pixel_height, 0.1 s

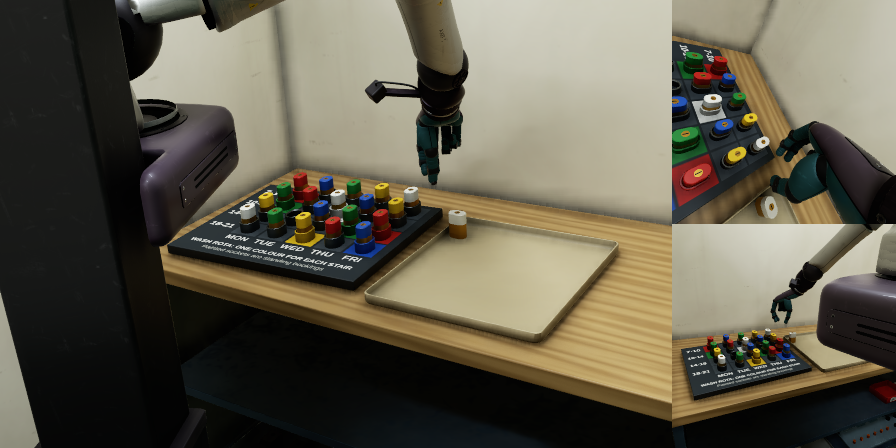R 115 519 1432, 0 100 0, 0 0 100, 28, tips 15 26 125, 24 68 126, 6 68 126, -10 40 66, -21 39 59. Camera 629, -3 39 92, 100 9 0

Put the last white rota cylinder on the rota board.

R436172110500523500500t500500500i500500500m500500500r500500499l501500500
